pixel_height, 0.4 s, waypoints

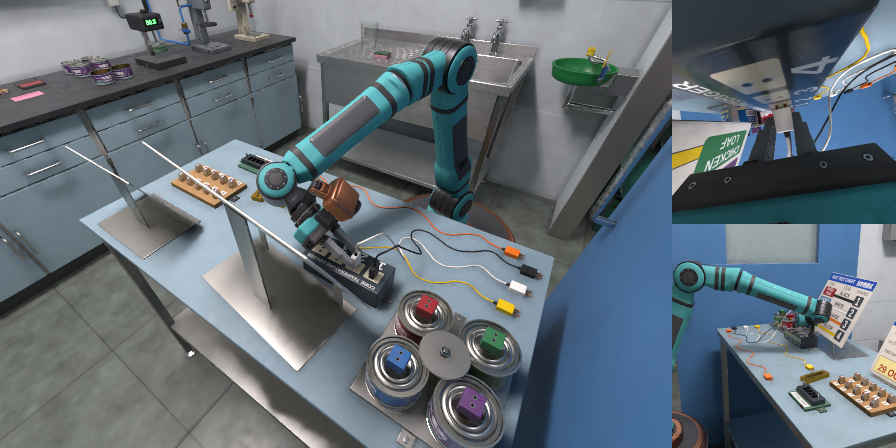R 25 500 449, 72 49 -49, 57 0 82, 24. Base. Camera 584, -1 67 74, 100 2 0

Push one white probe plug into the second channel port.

R351259069501500501476 B500500500
